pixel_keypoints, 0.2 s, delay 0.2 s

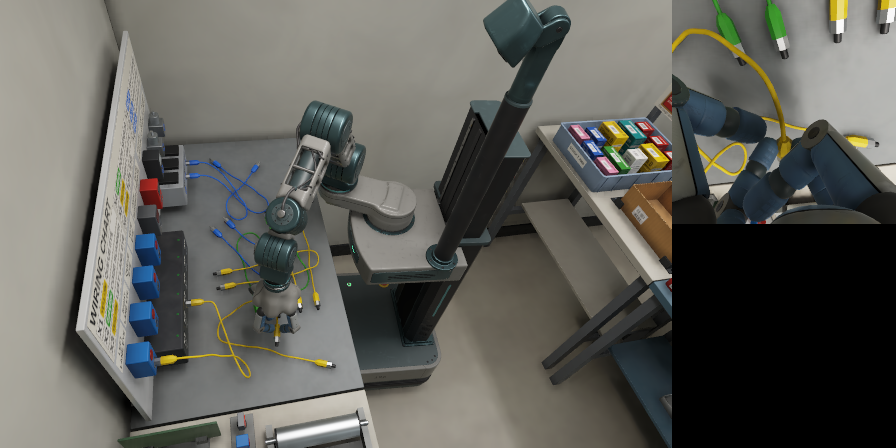R -143 239 1099, -8 70 71, 74 52 -43, 33, tips 0 -31 128, -24 0 98, 0 21 155, -21 0 155. Base. Camera 1916, 10 -63 -77

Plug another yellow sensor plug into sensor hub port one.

R435600497429633495435652497t500500500i500500500m500489494r510500495 B500500500
